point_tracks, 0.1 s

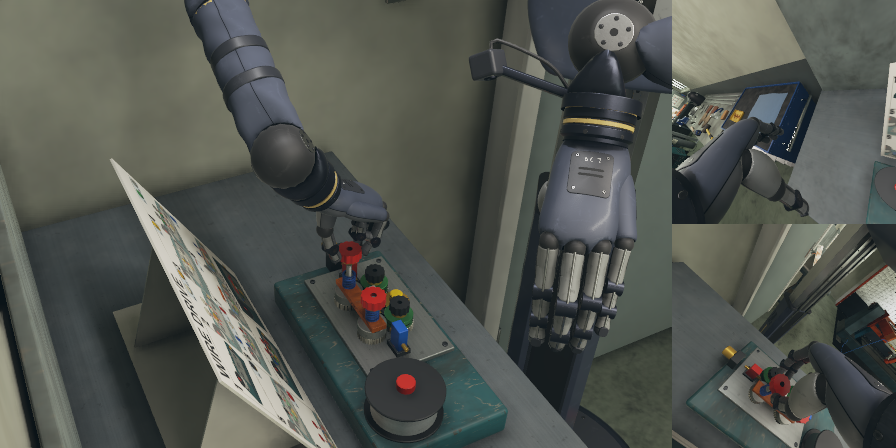R 17 33 1101, -1 79 62, 83 -34 44, 26, tips 15 27 124, 24 68 125, 6 68 125, -10 43 56, -22 41 51. L 192 58 734, 0 78 62, 26 -60 76, 96, tips 15 12 123, 21 -106 124, 4 -106 125, -13 -107 122, -28 -104 102. Camera 1739, 0 -78 -62
0: (349.1, 174.5, 1.027)
1: (333.5, 253.6, 1.091)
2: (361.7, 241.6, 1.111)
3: (0.015, 0.027, 0.124)
4: (0.024, 0.068, 0.125)
5: (0.006, 0.068, 0.125)
6: (-0.010, 0.043, 0.056)
7: (-0.022, 0.041, 0.051)
10: (572.7, 178.8, 0.659)
11: (551.8, 247.7, 0.778)
12: (544.0, 332.7, 0.690)
13: (0.015, 0.012, 0.123)
14: (0.021, -0.106, 0.124)
15: (0.004, -0.106, 0.125)
16: (-0.013, -0.107, 0.122)
17: (-0.028, -0.104, 0.102)

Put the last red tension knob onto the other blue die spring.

0: (349.3, 174.8, 1.028)
1: (338.1, 251.9, 1.095)
2: (357.5, 243.7, 1.109)
3: (0.017, 0.043, 0.120)
4: (0.023, 0.059, 0.124)
5: (0.006, 0.060, 0.123)
7: (-0.021, 0.041, 0.051)
10: (572.8, 179.1, 0.659)
11: (551.8, 247.9, 0.778)
12: (544.0, 333.0, 0.690)
